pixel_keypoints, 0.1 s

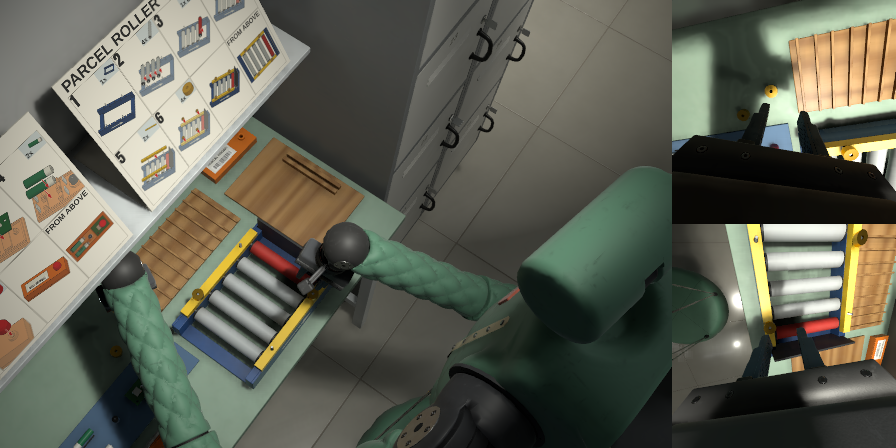R -53 115 1678, -35 36 87, -84 -54 -11, 36. L -440 162 1708, -15 34 93, 85 -44 30, 40. Base. Camera 1742, 5 -42 -90

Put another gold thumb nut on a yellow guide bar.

R493553500485590500463570500 L279596512299610511273631511 B500500500
